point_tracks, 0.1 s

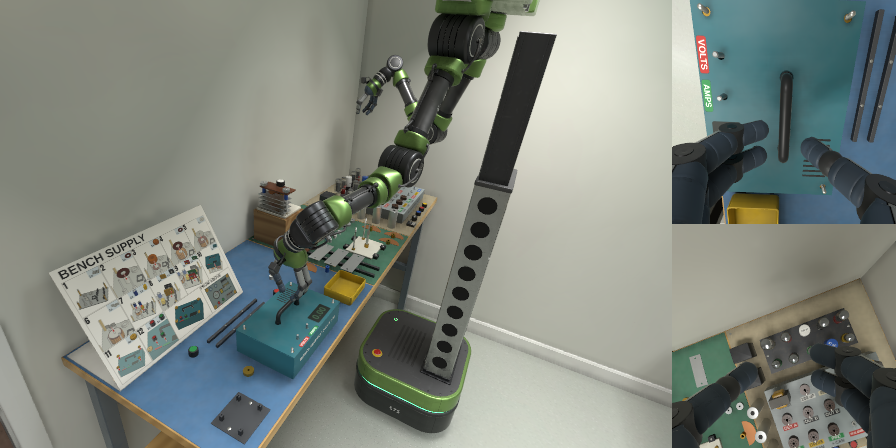R 124 -529 1726, -39 70 60, 66 -23 71, 42, tips 0 -30 145, 12 29 147, -12 29 146. L -122 173 959, -8 88 46, -87 -29 41, 26, tips 0 22 145, 12 -21 147, -12 -21 146. Base. Camera 1556, 9 -88 -46
0: (373.2, 86.2, 1.654)
1: (357.4, 109.9, 1.704)
2: (365.5, 109.7, 1.748)
3: (0.000, -0.030, 0.145)
4: (0.012, 0.029, 0.147)
5: (-0.012, 0.029, 0.146)
10: (289.5, 250.2, 0.904)
11: (281.1, 286.2, 0.968)
12: (295.4, 292.7, 0.950)
13: (0.000, 0.022, 0.145)
14: (0.012, -0.021, 0.147)
15: (-0.012, -0.021, 0.146)
base: (0.000, 0.000, 0.000)

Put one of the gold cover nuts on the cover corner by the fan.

0: (373.2, 86.2, 1.654)
1: (357.5, 109.9, 1.704)
2: (365.5, 109.7, 1.747)
10: (302.5, 251.9, 0.902)
11: (293.7, 286.2, 0.973)
12: (307.5, 296.0, 0.943)
13: (0.000, 0.025, 0.145)
14: (0.012, -0.024, 0.147)
15: (-0.012, -0.024, 0.146)
